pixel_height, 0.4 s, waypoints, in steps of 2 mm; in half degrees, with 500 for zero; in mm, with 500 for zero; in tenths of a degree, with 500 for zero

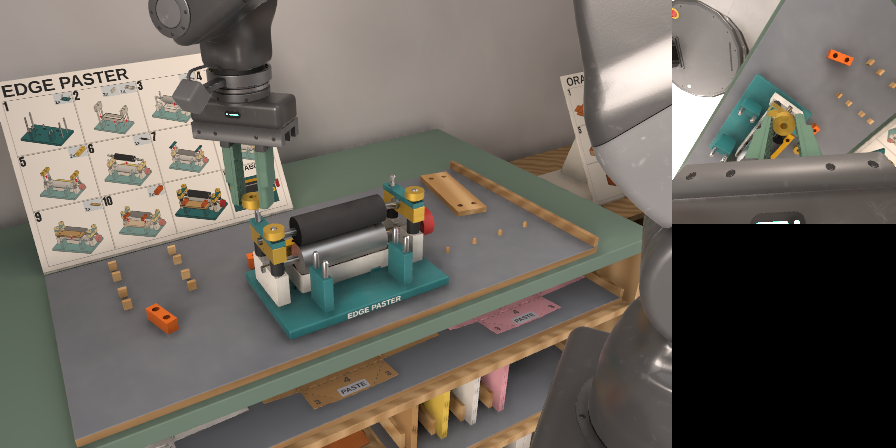R -111 310 650, 0 100 -1, -94 0 34, 26. Base. Camera 1319, -2 48 88, 100 4 0

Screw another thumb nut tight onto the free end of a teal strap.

R252170508500431500475
